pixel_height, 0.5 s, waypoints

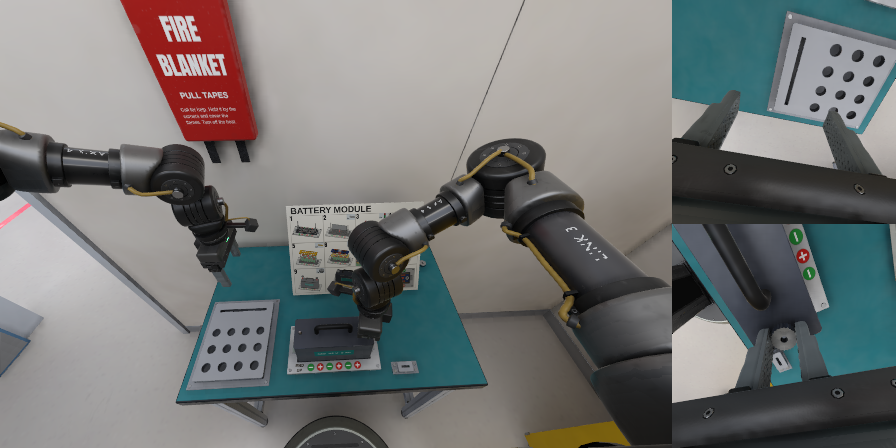R 76 595 237, 0 100 0, 15 0 99, 23. L -273 515 360, 0 100 0, 4 0 -100, 84. Base. Head -2 45. Camera 709, 0 70 71, 100 0 0

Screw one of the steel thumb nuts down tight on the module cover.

R366326115500501500512 L230266195 B500500500
